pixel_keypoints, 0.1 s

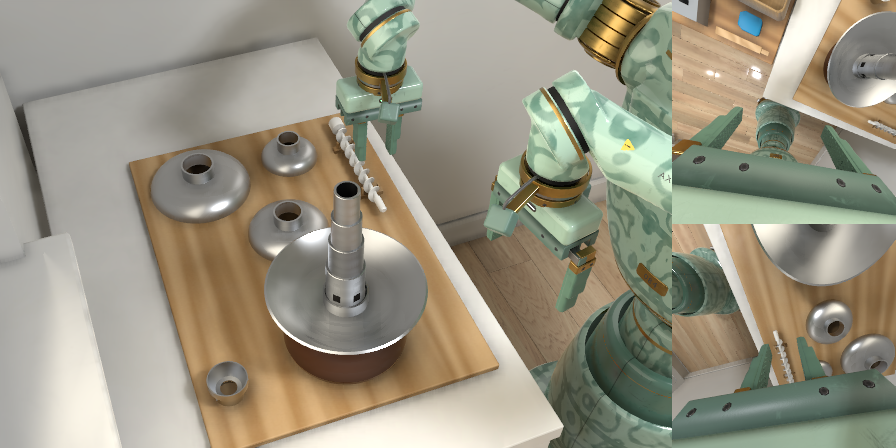R 58 -111 1244, -1 69 73, -95 22 -23, 36. L 217 43 955, 0 68 74, -52 -63 58, 110. Base. Camera 1045, 0 -68 -74

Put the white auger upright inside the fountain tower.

R550326539560404542526417542 L712443500 B500500500
